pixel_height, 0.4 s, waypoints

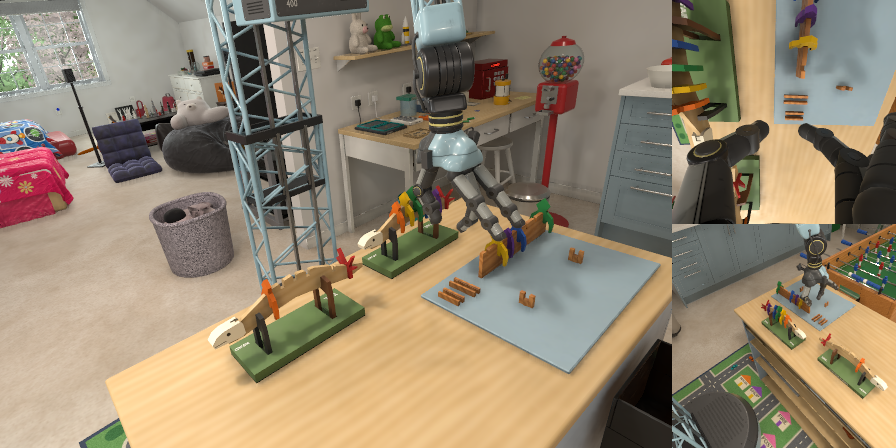R 186 377 745, 4 100 -3, 64 -5 -77, 39, tips 0 -32 175, 30 125 157, 0 30 178, -30 124 157. Camera 542, -4 44 90, 99 10 0

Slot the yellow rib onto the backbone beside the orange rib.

R498215134500500500499t500500500i500500500m500500500r500500500
